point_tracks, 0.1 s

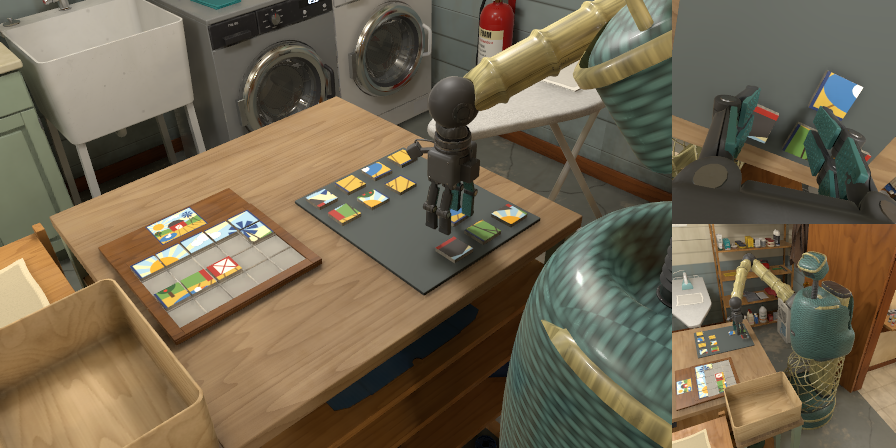R 216 -19 1226, 8 80 60, 68 -48 56, 62. Base. Camera 794, -8 -80 -59
0: (451.0, 158.2, 1.154)
1: (436.3, 223.1, 1.203)
2: (461.4, 202.8, 1.249)
base: (0.000, 0.000, 0.000)

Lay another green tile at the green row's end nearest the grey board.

0: (475.4, 161.1, 1.159)
1: (458.1, 224.5, 1.212)
2: (486.5, 205.9, 1.251)
